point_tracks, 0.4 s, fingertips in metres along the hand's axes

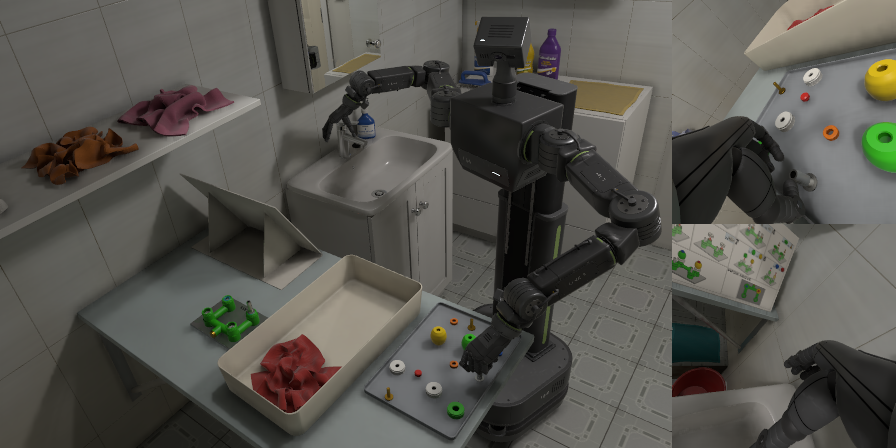R 15 -309 1959, 12 83 55, -98 17 -4, 81, tips 13 -10 103, 18 89 104, 3 90 105, -11 90 102, -24 88 86. L 323 324 1244, 11 83 55, 93 -29 24, 13, tips 14 -21 91, 14 -57 92, 6 -36 62, -8 -34 55, -18 -33 50. Base. Camera 1038, -11 -82 -55
0: (335.4, 103.9, 1.892)
1: (353.3, 133.6, 1.961)
2: (325.3, 138.2, 1.956)
3 thumb: (0.013, -0.010, 0.103)
4 index: (0.018, 0.089, 0.104)
5 middle: (0.003, 0.090, 0.105)
6 ring: (-0.011, 0.090, 0.102)
7 little: (-0.024, 0.088, 0.086)
10: (480.2, 328.6, 1.178)
11: (485.0, 364.4, 1.248)
12: (472.2, 369.6, 1.240)
13 thumb: (0.014, -0.021, 0.091)
14 index: (0.014, -0.057, 0.092)
15 middle: (0.006, -0.036, 0.062)
16 ring: (-0.008, -0.034, 0.055)
17 little: (-0.018, -0.033, 0.050)
base: (0.000, 0.000, 0.000)

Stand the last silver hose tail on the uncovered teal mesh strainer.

10: (480.2, 334.0, 1.188)
11: (484.9, 369.2, 1.258)
12: (472.2, 374.4, 1.250)
15 middle: (0.006, -0.037, 0.062)
17 little: (-0.017, -0.033, 0.051)
